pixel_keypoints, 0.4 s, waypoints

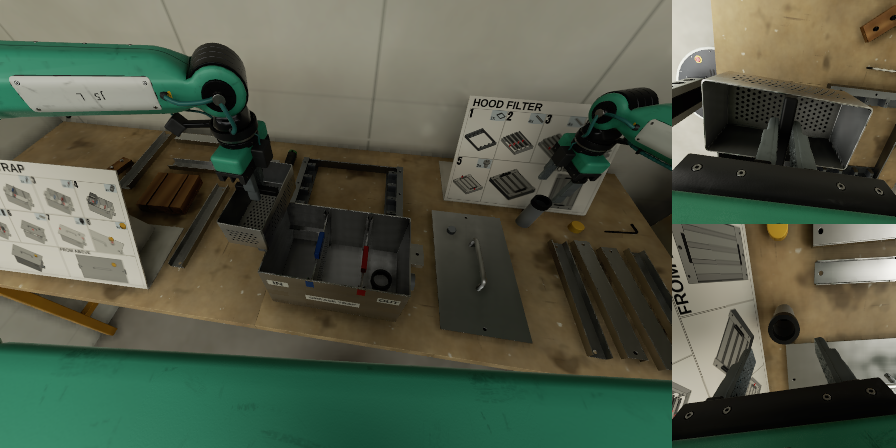R 549 -96 675, 1 59 81, -5 81 -59, 72. L -155 -66 520, 0 59 81, 22 -79 58, 14. Base. Head 3 53. Camera 640, 0 -59 -80

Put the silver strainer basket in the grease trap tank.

R748385500 L433399456447469457444480471 B500500500
